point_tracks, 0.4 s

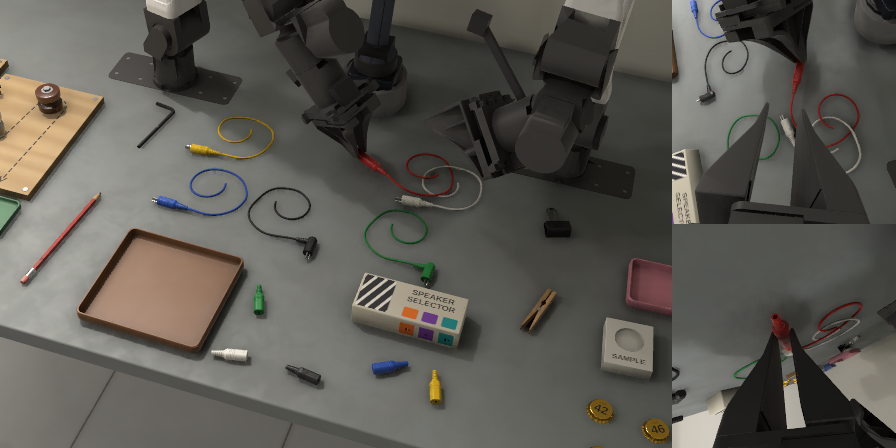R 29 -106 1353, 54 76 36, 73 -63 26, 11. L 129 -133 1232, -70 25 67, 63 -21 74, 26. Camera 938, 3 -69 -73
0: (308.7, 77.2, 1.310)
1: (347.3, 154.2, 1.349)
2: (363.6, 140.4, 1.358)
10: (514.0, 86.3, 1.151)
11: (446.2, 116.4, 1.249)
12: (426.2, 120.9, 1.215)

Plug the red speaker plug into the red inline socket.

0: (307.9, 82.7, 1.318)
1: (347.3, 158.0, 1.358)
2: (361.0, 146.5, 1.365)
10: (513.8, 86.2, 1.151)
11: (446.0, 116.3, 1.249)
12: (426.0, 120.9, 1.215)
